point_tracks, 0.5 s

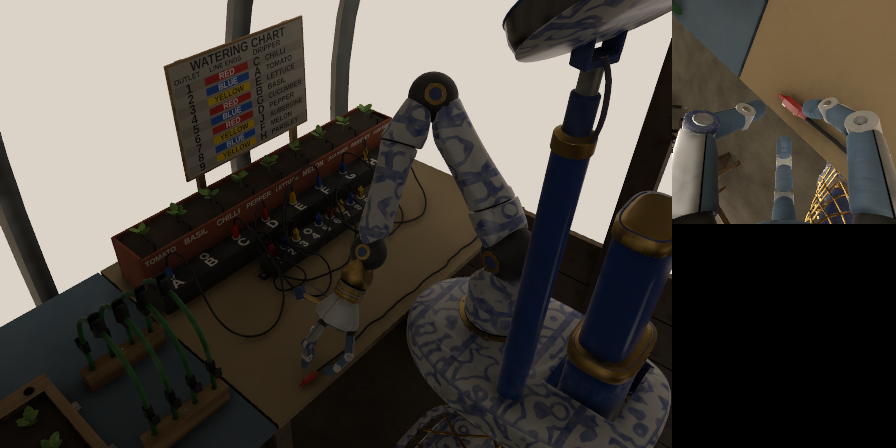R -41 280 1247, -42 90 14, 56 13 82, 44, tips 0 -30 146, 26 15 147, -26 15 147. Base. Camera 1037, -1 -79 -62
0: (339.6, 308.8, 1.229)
1: (305.3, 361.2, 1.221)
2: (323.7, 359.7, 1.273)
3: (0.000, -0.030, 0.146)
4: (0.026, 0.015, 0.147)
5: (-0.026, 0.015, 0.147)
base: (0.000, 0.000, 0.000)

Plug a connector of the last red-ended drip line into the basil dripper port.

0: (337.7, 311.1, 1.231)
1: (305.0, 363.5, 1.225)
2: (320.8, 362.0, 1.270)
3: (0.000, -0.026, 0.146)
4: (0.021, 0.012, 0.147)
5: (-0.021, 0.012, 0.147)
